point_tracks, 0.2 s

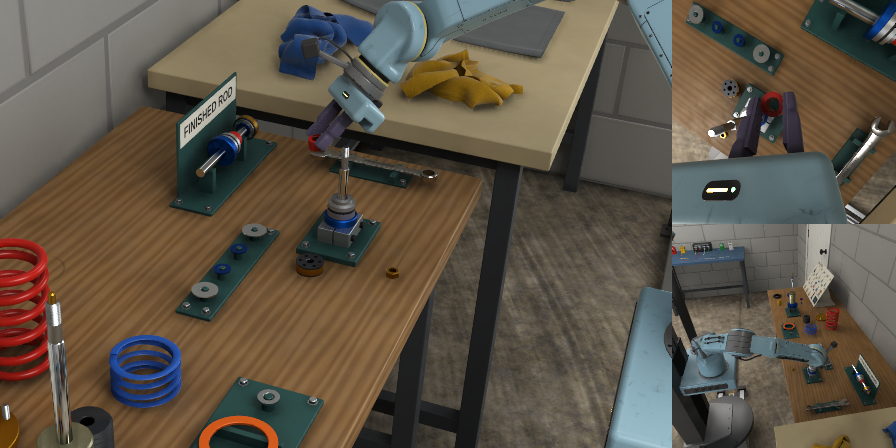R -28 -132 1614, -67 72 15, -36 -50 79, 24. Camera 860, 6 -86 -51
0: (372.2, 69.2, 1.595)
1: (321.1, 137.9, 1.596)
2: (310.6, 124.6, 1.631)

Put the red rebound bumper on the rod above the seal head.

0: (384.3, 63.2, 1.568)
1: (325.5, 125.3, 1.589)
2: (322.7, 119.0, 1.606)
